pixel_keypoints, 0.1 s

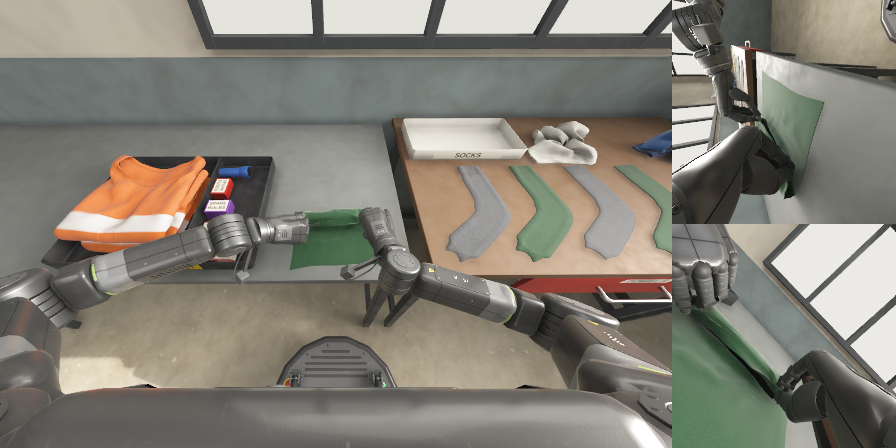R 86 -1 650, 0 -1 100, -24 -97 -1, 0, tips 18 46 122, 22 57 127, 8 53 126, -13 47 122, -27 49 110. L -112 12 645, 0 -21 98, -99 -13 -3, 0, tips 14 -45 124, 22 -53 126, 4 -44 123, -13 -46 122, -28 -49 109. Base. Head 0 52. Camera 560, 0 -57 -82

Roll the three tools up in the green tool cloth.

R535498500t501524486i497479490m497491494r500505500l499505500 L452521500t506470483i497520490m501502497r500495500l499495500
